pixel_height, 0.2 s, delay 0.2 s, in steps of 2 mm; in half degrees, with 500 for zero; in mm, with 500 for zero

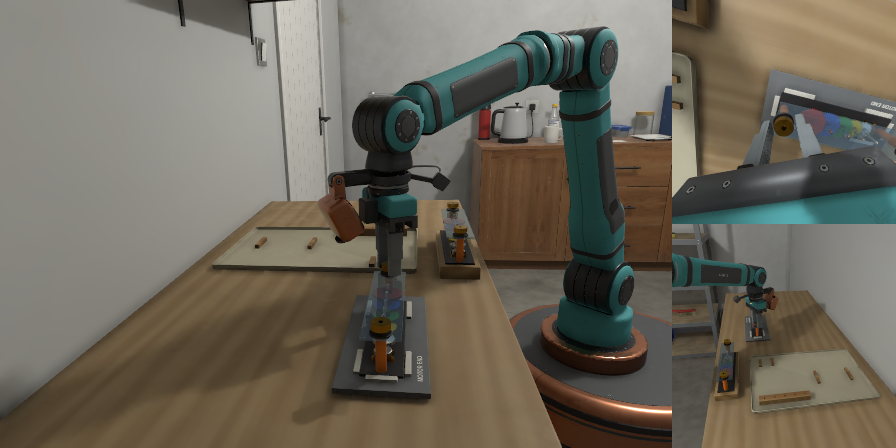R 75 276 713, 0 100 0, 31 0 -95, 32. Camera 1160, -1 27 96, 100 5 0

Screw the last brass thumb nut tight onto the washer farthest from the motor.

R388263442500382500500
